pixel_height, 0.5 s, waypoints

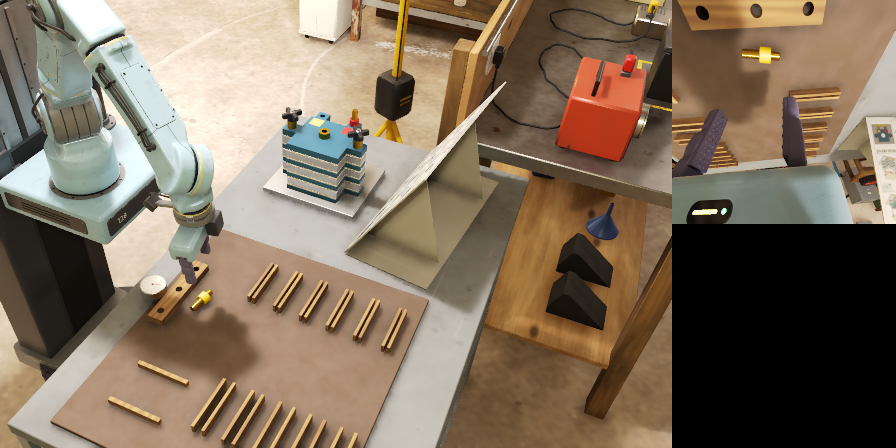R -206 826 848, 6 100 7, 21 -9 97, 61. Base. Camera 962, 3 66 75, 100 -4 0

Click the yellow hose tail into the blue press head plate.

R195253140509452486500 B500500500
